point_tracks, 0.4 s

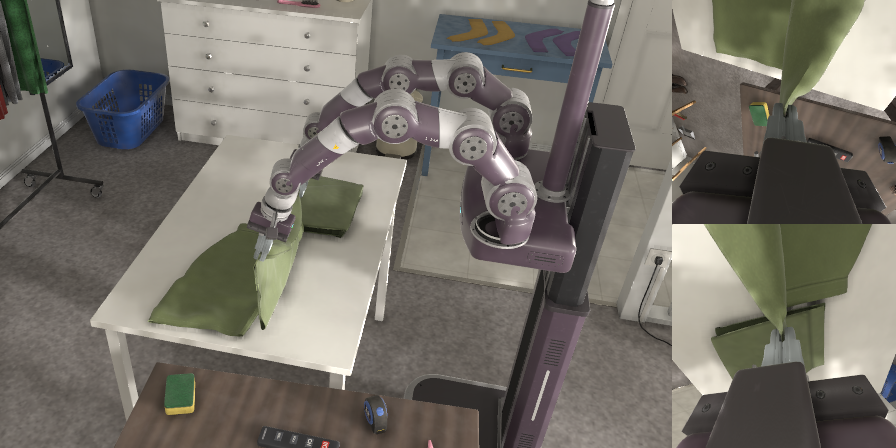R -107 -96 1978, -24 76 61, -95 -31 1, 4. L -176 69 1585, -30 76 57, 93 36 2, 4. Base. Camera 1264, 3 -81 -59
0: (307.2, 156.9, 1.905)
1: (302.3, 191.6, 1.978)
2: (294.5, 189.0, 1.978)
10: (273.0, 212.9, 1.516)
11: (265.0, 254.1, 1.585)
12: (255.4, 250.4, 1.584)
base: (0.000, 0.000, 0.000)

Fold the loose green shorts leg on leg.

0: (305.8, 156.6, 1.906)
1: (300.1, 191.0, 1.979)
2: (293.1, 188.6, 1.979)
10: (268.7, 212.2, 1.516)
11: (260.6, 253.1, 1.585)
12: (252.6, 250.2, 1.585)
